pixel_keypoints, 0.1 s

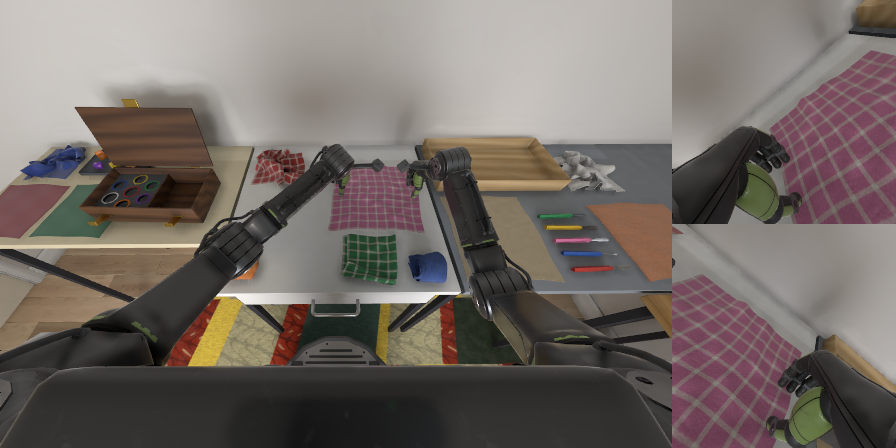R 252 -117 740, 0 57 82, 0 -82 57, 40, tips 15 20 124, 21 74 125, 4 75 125, -12 75 122, -27 77 109. L 17 -122 742, 0 56 83, 0 83 -56, 41, tips 15 -19 124, 21 -75 125, 4 -75 125, -13 -75 122, -28 -77 109. Base. Head 0 55. Camera 1362, 0 -57 -82

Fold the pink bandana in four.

R586402498576454502573437495t500500500i500499500m500499500r500500500 L505400498504452503504436495t500500500i500500500m500501500r500500500l501500500 E499500
